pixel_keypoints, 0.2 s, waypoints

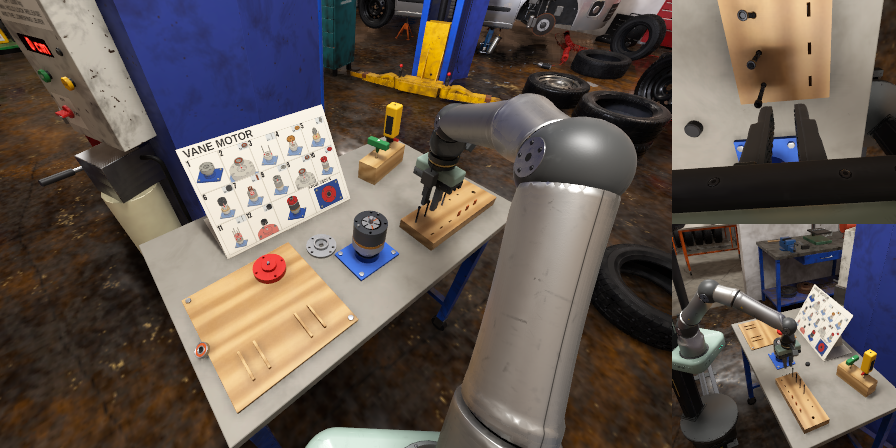R 246 -55 800, -1 71 70, 62 56 -55, 18. Base. Head 2 45. Camera 645, 0 -70 -71

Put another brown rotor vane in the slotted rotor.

R633410565614460558626470560 B500500500 E499500
